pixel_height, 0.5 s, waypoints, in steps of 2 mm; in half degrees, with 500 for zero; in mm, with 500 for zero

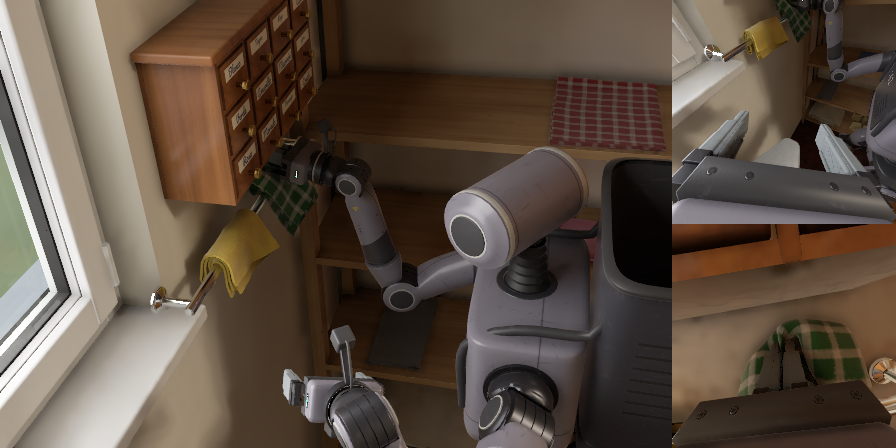R -203 731 1392, -91 -19 36, 37 0 93, 7. L -65 797 794, -27 49 83, 95 27 16, 94. Camera 2082, -3 55 83, 100 6 0

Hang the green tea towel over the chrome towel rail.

R264159661493499484498 L324381642
